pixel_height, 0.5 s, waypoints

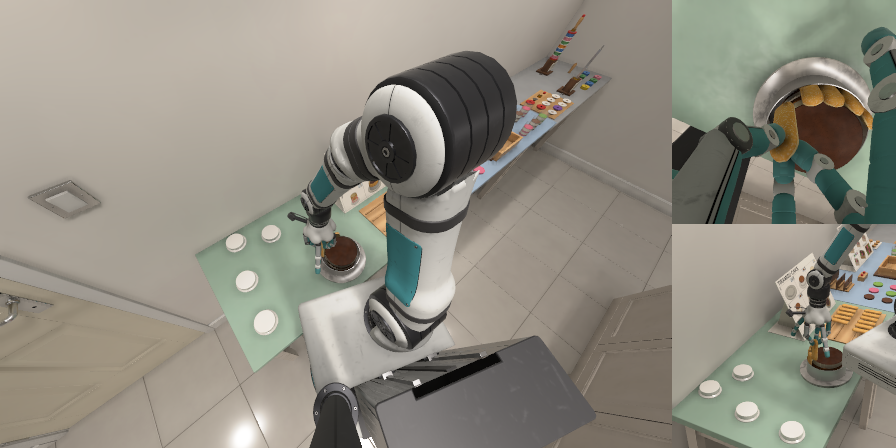R -52 708 370, -2 100 -1, 97 2 25, 9, tips 0 -13 147, 90 -29 145, 7 10 147, -8 11 146, -97 -31 142. Base. Camera 888, 0 84 54, 100 0 0

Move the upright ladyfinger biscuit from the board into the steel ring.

R320245167500500501491t500509495i500500500m498492496r502494497l497499498 B500500500
